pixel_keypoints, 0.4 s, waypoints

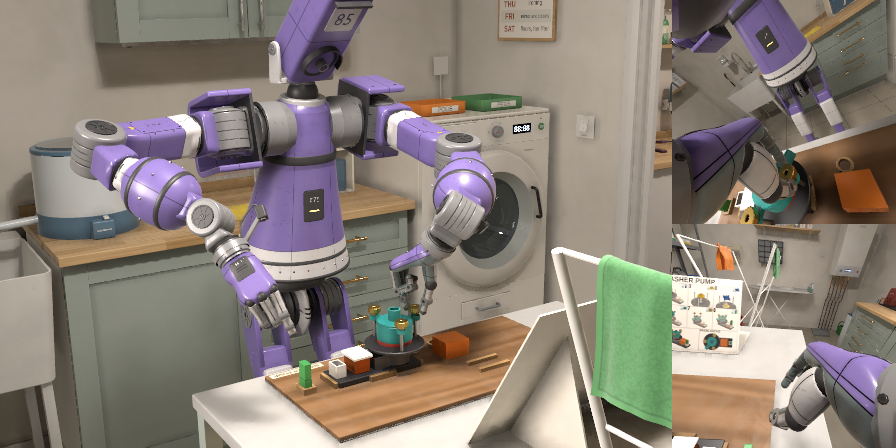R -83 168 1406, 48 81 33, 26 22 -94, 20, tips 15 23 125, 15 71 126, 7 43 74, -10 41 65. L 150 155 1593, 1 97 24, 76 14 -63, 10, tips 16 -29 124, 15 -64 125, 7 -44 63, -10 -43 56. Base. Camera 665, -3 -97 -24

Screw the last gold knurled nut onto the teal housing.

R414562500448642498453652502t500501500i500499500m500500500r500500500 L576529500577622500577617500t500488497i502513496m500500500r500500500 B500500500
